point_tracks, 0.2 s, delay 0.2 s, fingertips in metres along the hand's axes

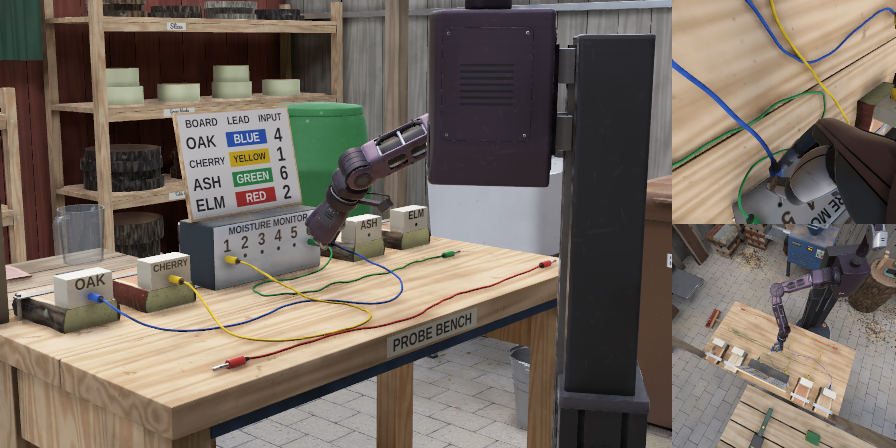R -14 35 1889, -1 35 94, -65 71 -27, 2, tips 14 29 104, 13 49 106, 6 38 52, -8 36 47, -18 35 43. Base. Camera 478, 0 -98 -19
0: (328.2, 219.4, 1.777)
1: (331.6, 236.5, 1.892)
2: (324.5, 244.4, 1.886)
3 thumb: (0.014, 0.029, 0.104)
4 index: (0.013, 0.049, 0.106)
5 middle: (0.006, 0.038, 0.052)
6 ring: (-0.008, 0.036, 0.047)
7 little: (-0.018, 0.035, 0.043)
base: (0.000, 0.000, 0.000)

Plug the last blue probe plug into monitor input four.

0: (306.4, 232.0, 1.799)
1: (303.9, 248.9, 1.913)
2: (298.9, 256.7, 1.906)
3 thumb: (0.017, 0.051, 0.095)
4 index: (0.018, 0.026, 0.095)
6 ring: (-0.009, 0.035, 0.047)
